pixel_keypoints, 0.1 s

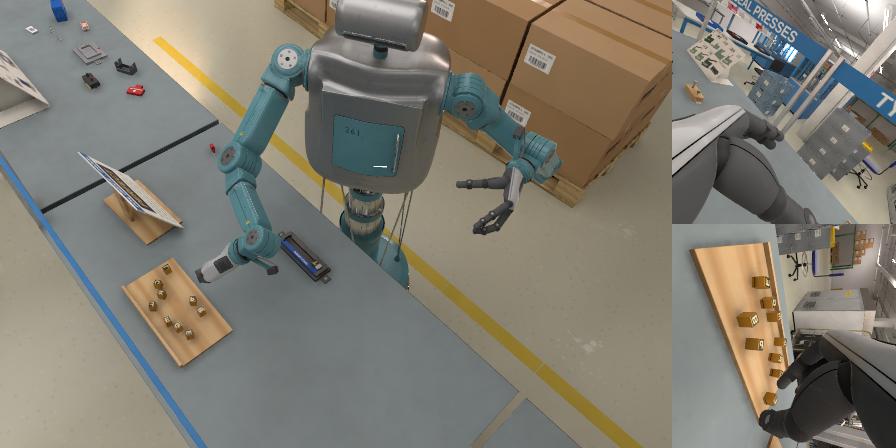R -337 121 1363, -46 6 89, -75 51 -42, 17, tips 15 24 124, 15 69 126, 6 44 74. L 298 -42 1140, -96 27 6, -19 -82 53, 96, tips 15 12 123, 21 -106 124, 4 -106 125. Base. Camera 1251, 3 -61 -79

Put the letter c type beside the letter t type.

R376562499374561500364570503t500499500i500499500m500500500 L685449500 B500500500
